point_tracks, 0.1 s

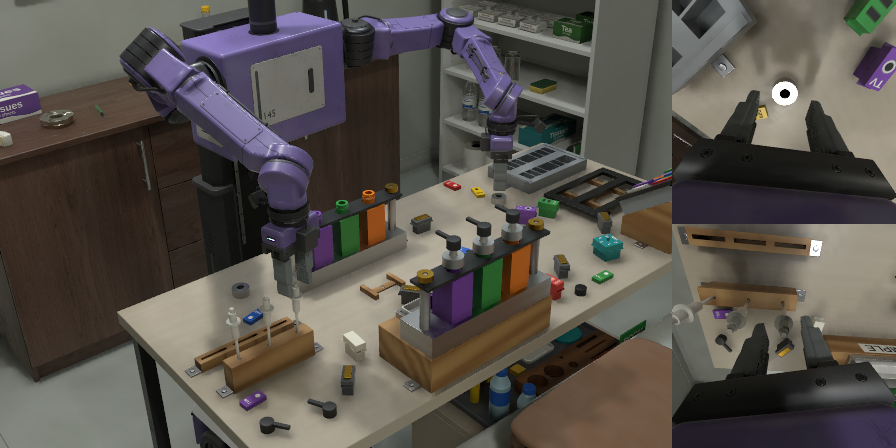R -71 100 1445, 5 88 47, 61 -40 68, 41. L 388 -106 1995, 5 88 47, -14 47 -87, 58. Base. Camera 926, -5 -88 -47
0: (288.8, 219.6, 1.388)
1: (282.3, 289.0, 1.425)
2: (305.0, 273.3, 1.466)
10: (500.5, 131.5, 1.939)
11: (498.7, 185.6, 1.962)
12: (497.7, 171.8, 2.029)
base: (0.000, 0.000, 0.000)

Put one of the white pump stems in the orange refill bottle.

0: (289.8, 226.5, 1.395)
1: (283.4, 295.4, 1.431)
2: (305.9, 279.7, 1.473)
